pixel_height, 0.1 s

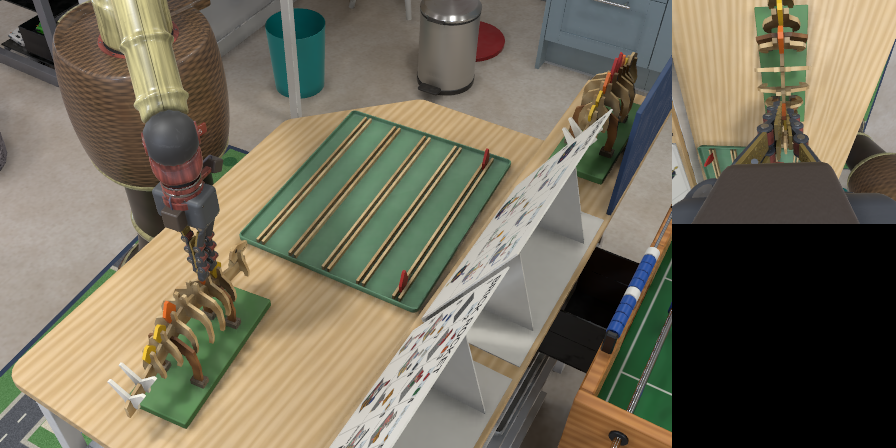R -265 978 889, 1 100 0, -90 0 43, 5. Base. Camera 1171, -2 71 71, 100 3 0

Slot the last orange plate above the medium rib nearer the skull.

R202266186500500500495 B500500500
